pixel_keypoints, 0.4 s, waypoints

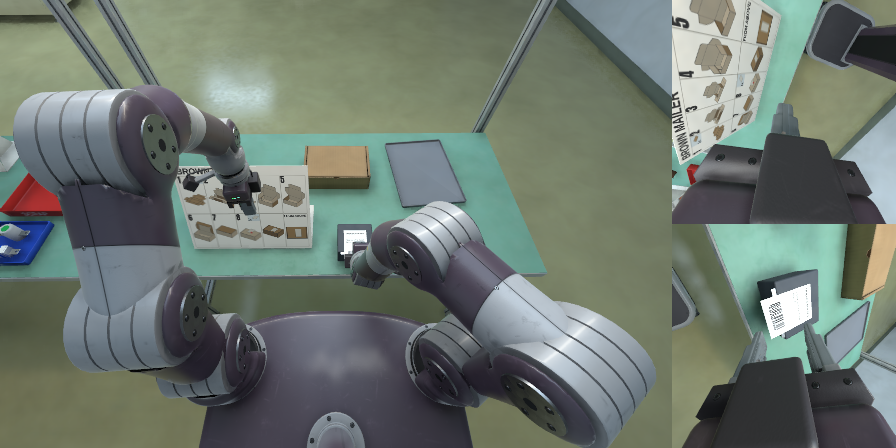R 68 91 815, -1 -6 100, -1 -100 -6, 55. L -216 -36 686, -1 54 84, 16 83 -53, 0. Base. Head 0 58. Camera 884, 0 -53 -85

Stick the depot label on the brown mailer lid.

R523557578520563567520527567 L399427503413481503413471503 B500500500 E500499
